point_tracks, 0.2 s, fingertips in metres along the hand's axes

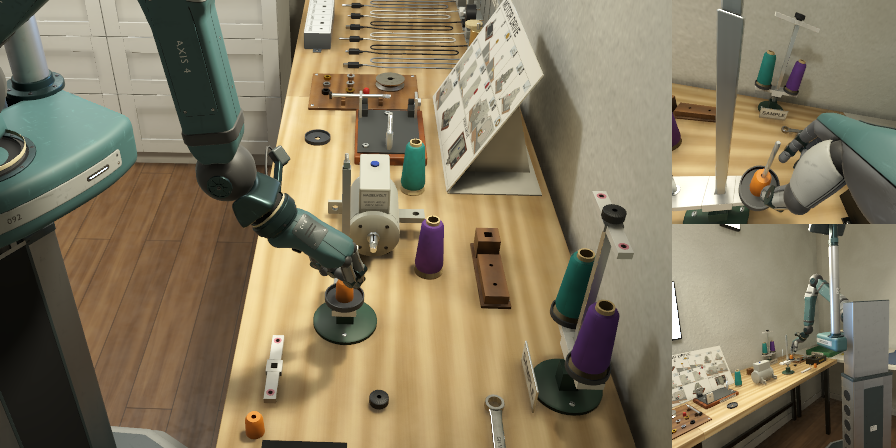R 5 74 1057, 20 56 81, 84 32 -43, 22, tips 15 21 124, 15 72 126, 7 43 74. Base. Camera 848, 0 -80 -60
0: (321.0, 228.2, 0.961)
1: (326.5, 269.3, 1.066)
2: (351.2, 279.6, 1.049)
3 thumb: (0.015, 0.021, 0.124)
4 index: (0.015, 0.072, 0.126)
5 middle: (0.007, 0.043, 0.074)
base: (0.000, 0.000, 0.000)

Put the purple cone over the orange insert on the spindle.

0: (317.5, 208.3, 0.943)
1: (322.7, 250.6, 1.051)
2: (354.8, 262.7, 1.027)
3 thumb: (0.015, 0.012, 0.124)
4 index: (0.015, 0.081, 0.126)
5 middle: (0.007, 0.043, 0.075)
